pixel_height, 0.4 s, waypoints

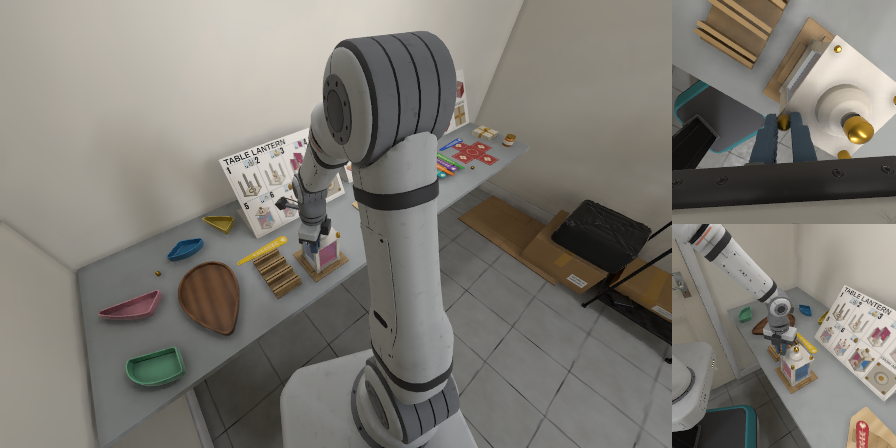R -60 596 466, -1 100 0, 24 0 97, 13. Base. Head -14 47. Camera 736, 0 73 68, 100 0 0

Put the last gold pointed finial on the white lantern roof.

R315245140500500500514
